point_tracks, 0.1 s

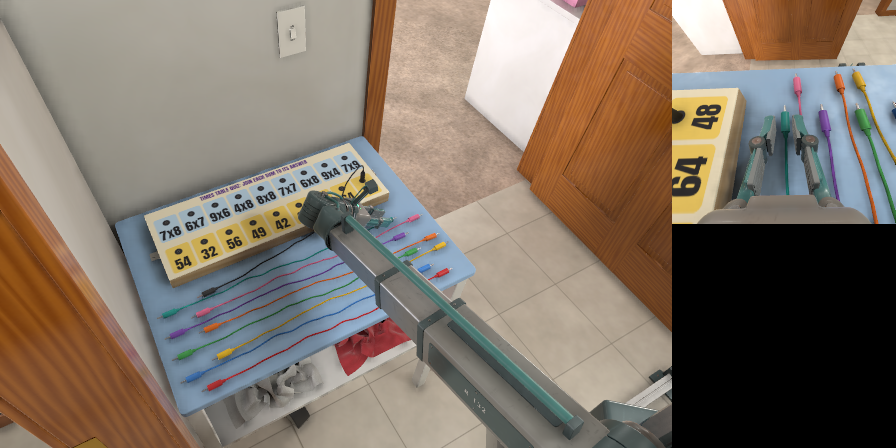R 118 -16 1303, 71 7 70, 48 69 -55, 22. Base. Camera 1030, 2 -63 -78
0: (348.8, 213.2, 1.218)
1: (376.6, 211.5, 1.314)
2: (385.1, 222.4, 1.291)
base: (0.000, 0.000, 0.000)

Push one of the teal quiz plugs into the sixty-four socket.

0: (351.0, 214.6, 1.228)
1: (378.5, 212.7, 1.323)
2: (386.9, 223.6, 1.301)
